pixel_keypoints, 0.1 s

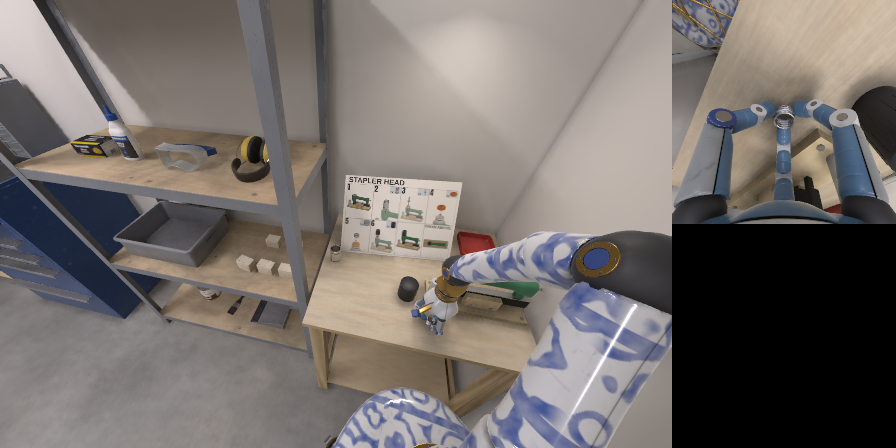R 293 297 743, 0 74 67, 9 -67 74, 25, tips 0 -20 146, 18 10 146, -18 10 146. Head 18 42. Camera 732, 0 -74 -67

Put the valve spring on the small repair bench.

R605611500595654495592630505t500498500i503502500m497502500
